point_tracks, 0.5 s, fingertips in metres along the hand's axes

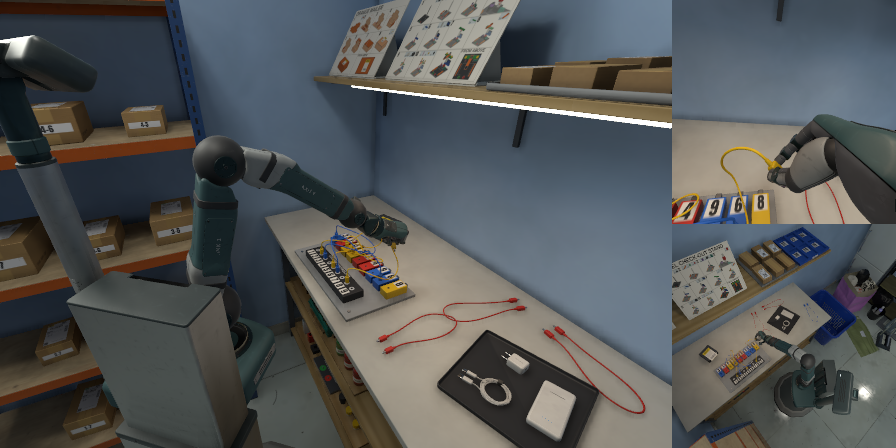R 180 58 1032, 13 52 85, 99 -9 -10, 1, tips 16 35 125, 17 57 126, 6 45 63. Base. Camera 742, -3 -89 -45
0: (393.7, 221.6, 0.931)
1: (389.4, 241.9, 1.033)
2: (396.2, 241.4, 1.031)
3 thumb: (0.016, 0.035, 0.125)
4 index: (0.017, 0.057, 0.126)
5 middle: (0.006, 0.045, 0.063)
base: (0.000, 0.000, 0.000)

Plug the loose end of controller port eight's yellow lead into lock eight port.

0: (389.6, 252.0, 0.967)
1: (386.6, 260.9, 1.081)
2: (392.8, 261.6, 1.077)
3 thumb: (0.019, 0.052, 0.119)
4 index: (0.019, 0.041, 0.120)
